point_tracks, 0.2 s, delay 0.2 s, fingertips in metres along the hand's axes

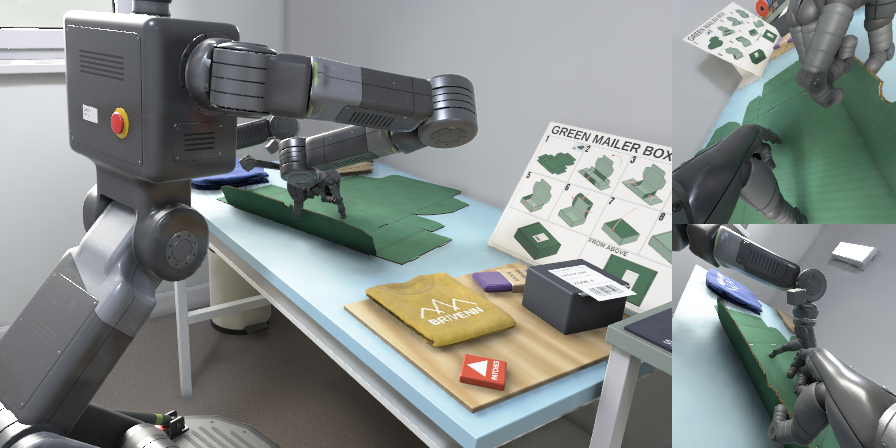R -81 -38 1355, -1 77 64, 9 -63 77, 25, tips 16 20 105, 16 76 107, 6 44 74, -10 40 66, -22 39 60. L -35 -33 1490, -2 93 36, -92 -16 35, 72, tips 12 13 122, 16 -104 124, 6 -44 75, -10 -40 67, -22 -39 60. Base. Camera 1253, 4 -94 -34
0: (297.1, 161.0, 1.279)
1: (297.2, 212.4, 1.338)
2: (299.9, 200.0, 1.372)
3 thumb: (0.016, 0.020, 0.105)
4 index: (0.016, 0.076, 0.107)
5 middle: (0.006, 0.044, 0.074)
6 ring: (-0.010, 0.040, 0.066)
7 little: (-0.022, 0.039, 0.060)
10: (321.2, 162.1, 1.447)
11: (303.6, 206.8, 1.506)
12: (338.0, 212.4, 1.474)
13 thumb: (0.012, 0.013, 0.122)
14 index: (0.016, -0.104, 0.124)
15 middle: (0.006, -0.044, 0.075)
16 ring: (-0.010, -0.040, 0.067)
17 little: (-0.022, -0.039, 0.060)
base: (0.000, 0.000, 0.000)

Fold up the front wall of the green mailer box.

0: (319.5, 160.3, 1.303)
1: (316.1, 210.7, 1.362)
2: (312.8, 198.2, 1.396)
3 thumb: (0.012, 0.017, 0.105)
4 index: (0.016, 0.076, 0.108)
7 little: (-0.021, 0.039, 0.059)
10: (319.2, 170.1, 1.450)
11: (303.2, 214.8, 1.506)
12: (331.9, 220.2, 1.479)
13 thumb: (0.020, 0.009, 0.123)
14 index: (0.020, -0.091, 0.128)
16 ring: (-0.010, -0.040, 0.066)
17 little: (-0.021, -0.039, 0.060)
